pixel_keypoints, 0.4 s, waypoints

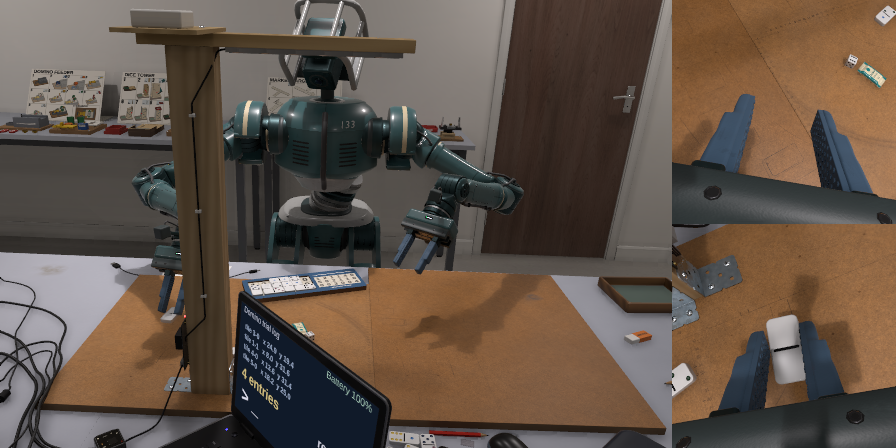R -332 168 1094, -16 93 -32, -98 -11 18, 24. L 157 85 1163, -51 80 -32, -76 -25 60, 44. Base. Camera 646, 3 -93 -36

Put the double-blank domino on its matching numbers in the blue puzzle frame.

R384500603393575612375576600 L597491500559551500584564500 B499501500
